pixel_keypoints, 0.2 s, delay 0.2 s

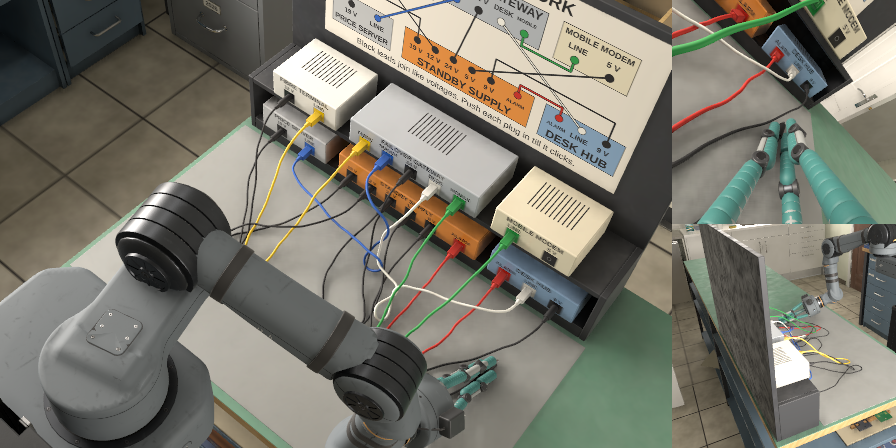R 242 234 1387, 71 -27 65, 29 -73 -62, 13. Base. Camera 1257, 4 -60 -80

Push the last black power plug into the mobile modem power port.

R594760490638722488643711494 B500500500
